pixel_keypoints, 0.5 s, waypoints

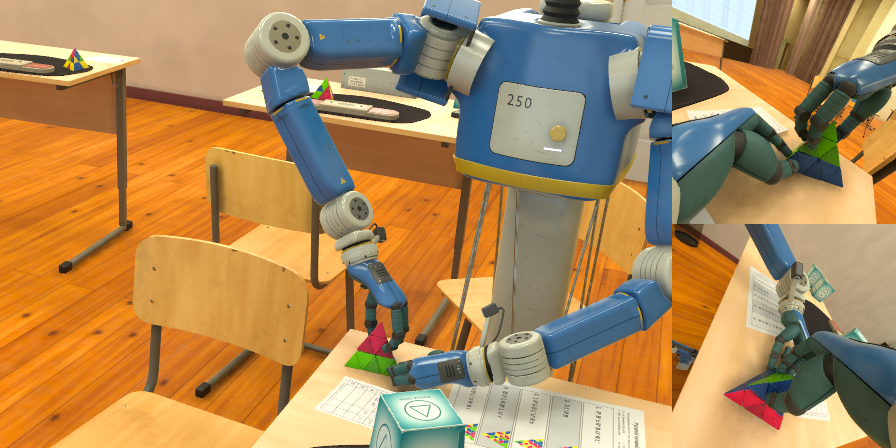R 82 198 1507, -7 94 34, 62 31 -72, 31, tips 14 22 124, 21 68 125, 4 69 125. L 105 248 1488, -56 16 81, 80 -16 58, 1, tips 16 -34 124, 16 -57 124, 6 -44 69. Camera 764, 7 -93 -35

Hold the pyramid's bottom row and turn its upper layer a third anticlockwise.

R552576500537663498556677503t501504500i500500500m501500500 L606714500565713500555718500t499495499i500502499m500500500
